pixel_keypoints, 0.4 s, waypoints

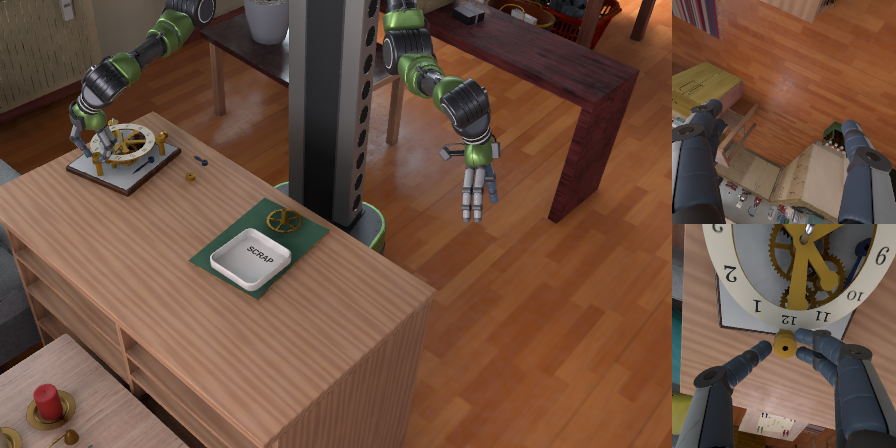R -614 -180 1935, -4 75 66, 97 19 -15, 25, tips 0 -22 145, 12 20 146, -12 20 146. L 309 -39 1585, 11 96 25, 47 -28 84, 126, tips 0 75 145, 12 -74 147, -12 -74 147. Base. Camera 2073, 4 -74 -67

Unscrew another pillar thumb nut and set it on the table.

R253335499258389503264399496t500505501i500496500m500496500 L641386500655457500634484500 B500500500
